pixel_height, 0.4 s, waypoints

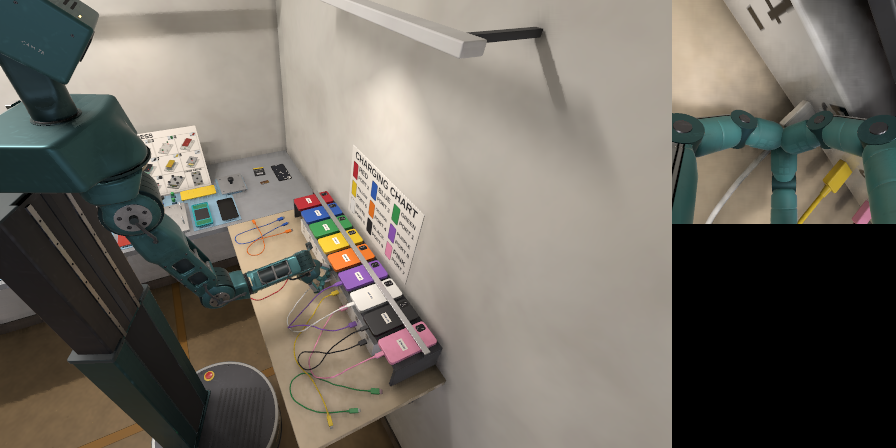R -14 986 781, 50 84 23, 73 -26 -63, 0, tips 0 -9 137, 5 3 135, -8 5 137. Base. Camera 1016, 2 67 75, 100 -3 0

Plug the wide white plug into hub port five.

R322280030500500500516t500492500i508505501m494504500 B500500500
